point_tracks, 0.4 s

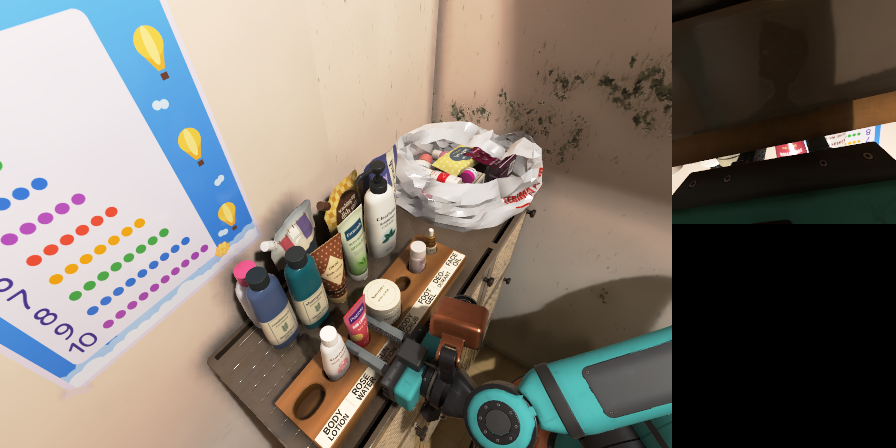R 44 185 589, -78 -31 55, -60 62 -50, 42. Camera 601, -13 -70 -71
0: (427.8, 373.4, 0.523)
1: (371.6, 319.9, 0.605)
2: (350.4, 349.2, 0.574)

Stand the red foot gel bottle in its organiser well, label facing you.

0: (463.6, 361.6, 0.488)
1: (397.2, 307.2, 0.567)
2: (376.8, 338.0, 0.534)
